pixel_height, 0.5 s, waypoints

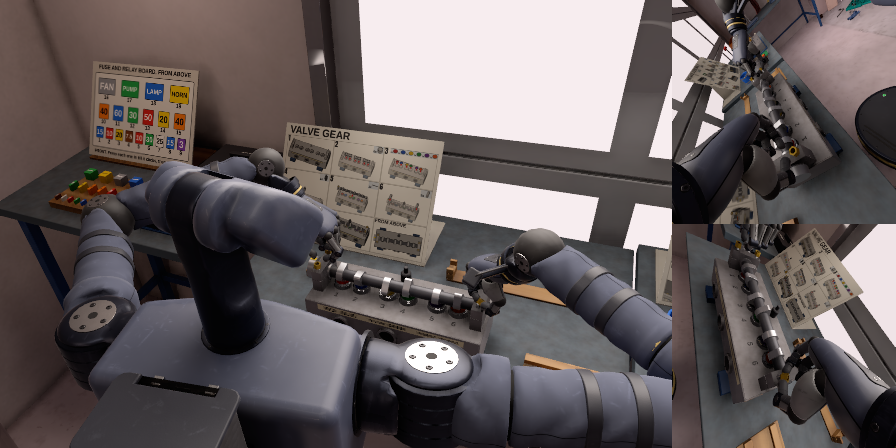R 207 724 728, 0 100 0, -35 0 94, 3, tips 18 34 106, 19 57 107, 7 45 62, -10 43 56, -22 42 51. L -89 711 874, 0 100 0, -91 0 41, 5, tips 17 -32 106, 18 -62 108, 6 -43 74, -10 -40 66, -22 -39 60. Base. Camera 874, -5 58 81, 100 8 0

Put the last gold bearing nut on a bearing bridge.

R481305149500500500508t500494500i500506500m500499500r500499501l500500500 L320259164500500500501t500500500i500500500m500500500r500500500l500500500 B500500500
